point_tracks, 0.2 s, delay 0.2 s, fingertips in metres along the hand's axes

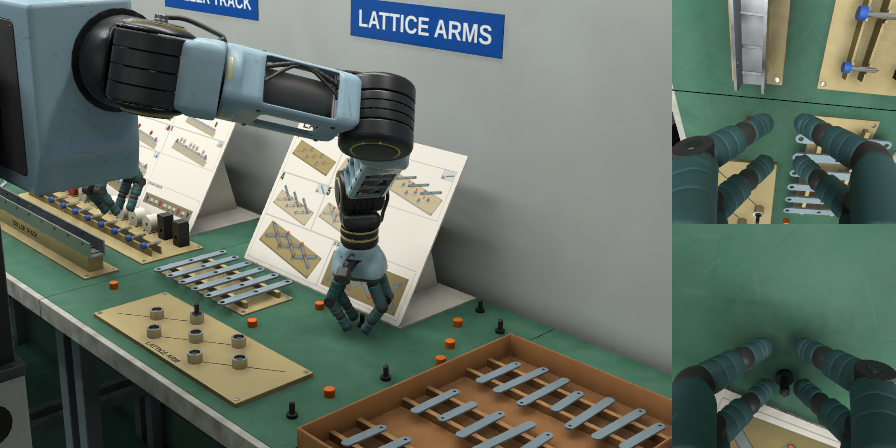R 38 154 1544, 1 93 37, -95 -11 29, 15, tips 19 -16 131, 19 15 131, -19 15 131, -19 -15 132. L -398 -34 1746, 9 97 23, 68 -23 69, 14, tips 19 15 131, 19 -15 131, -19 -15 131, -19 15 131. Base. Camera 662, 1 -95 -32
0: (358.5, 250.0, 1.500)
1: (368.8, 319.9, 1.539)
2: (348.0, 316.9, 1.550)
3 thumb: (0.019, -0.016, 0.131)
4 index: (0.019, 0.015, 0.131)
5 middle: (-0.019, 0.015, 0.131)
6 ring: (-0.019, -0.015, 0.132)
10: (106.6, 139.0, 1.718)
11: (124.1, 202.2, 1.758)
12: (108.2, 206.2, 1.734)
13 thumb: (0.019, 0.015, 0.131)
14 index: (0.019, -0.015, 0.131)
15 middle: (-0.019, -0.015, 0.131)
16 ring: (-0.019, 0.015, 0.131)
base: (0.000, 0.000, 0.000)

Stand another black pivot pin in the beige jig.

0: (358.4, 249.8, 1.500)
1: (365.1, 319.1, 1.541)
2: (351.7, 317.2, 1.548)
3 thumb: (0.019, -0.009, 0.131)
4 index: (0.019, 0.009, 0.131)
5 middle: (-0.019, 0.009, 0.131)
6 ring: (-0.019, -0.007, 0.131)
10: (106.5, 139.0, 1.719)
11: (124.2, 202.2, 1.758)
12: (108.0, 206.3, 1.734)
13 thumb: (0.019, 0.016, 0.131)
14 index: (0.019, -0.016, 0.131)
15 middle: (-0.019, -0.016, 0.131)
16 ring: (-0.019, 0.016, 0.131)
